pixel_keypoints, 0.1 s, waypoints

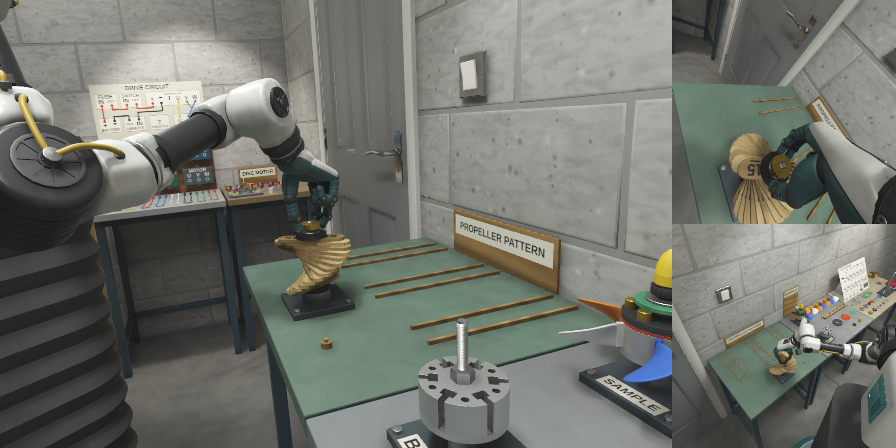R -47 -2 777, 7 97 21, 59 -21 78, 38, tips 15 20 124, 24 73 126, 6 74 125, -10 40 62, -21 39 56. Base. Camera 322, -7 -97 -22

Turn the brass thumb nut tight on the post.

R466393499475501497471492504t500499500i501499500m500500500r500500504l500500502 B501500500
